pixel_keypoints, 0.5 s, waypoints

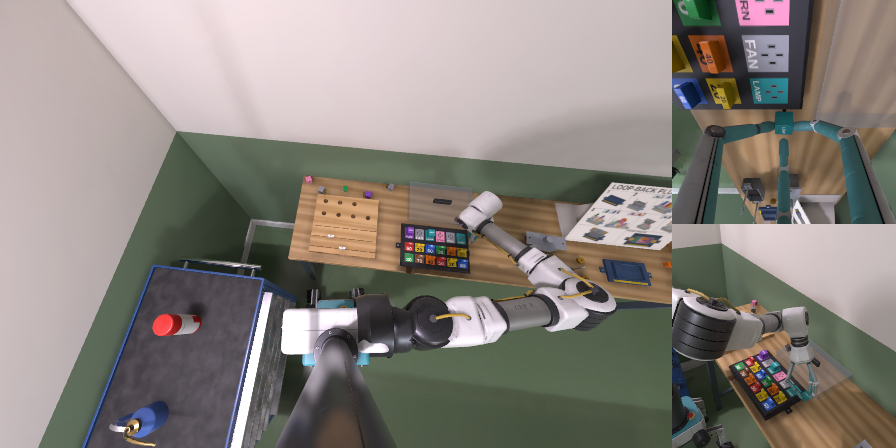R 621 46 1100, 37 38 85, 57 -82 12, 26, tips 0 -22 199, 18 11 199, -13 7 198. Base. Camera 1106, -1 -36 -93

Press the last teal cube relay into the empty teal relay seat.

R645496475636515481640508480t500503500i496496499m500500500 B500500500
